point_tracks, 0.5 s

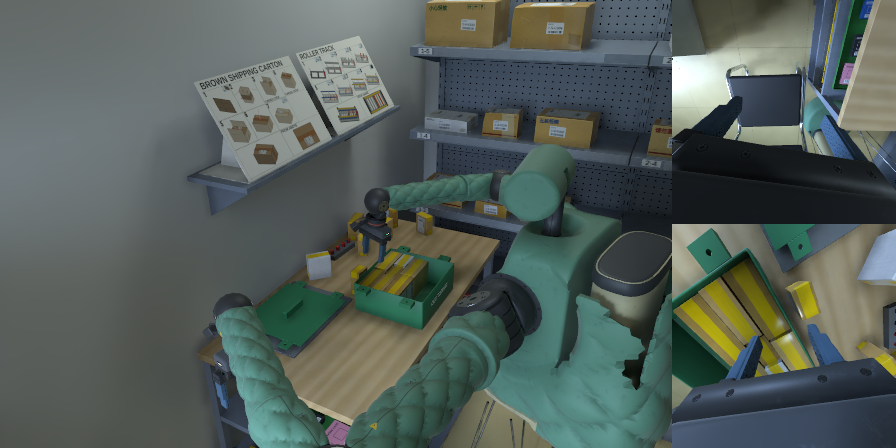R 130 106 1890, -3 87 49, -68 -38 63, 64. L -207 378 1252, 6 90 44, 69 -35 63, 110. Base. Camera 1103, -5 -90 -44
0: (374.7, 223.3, 1.832)
1: (381.2, 258.4, 1.863)
2: (363.8, 248.4, 1.917)
10: (238.5, 345.0, 1.199)
11: (267.2, 371.5, 1.293)
12: (222.4, 402.1, 1.211)
base: (0.000, 0.000, 0.000)

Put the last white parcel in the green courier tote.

0: (346.3, 213.8, 1.912)
1: (352.3, 248.6, 1.934)
2: (340.7, 238.0, 2.003)
10: (238.6, 345.1, 1.199)
11: (267.2, 371.6, 1.293)
12: (222.4, 402.2, 1.211)
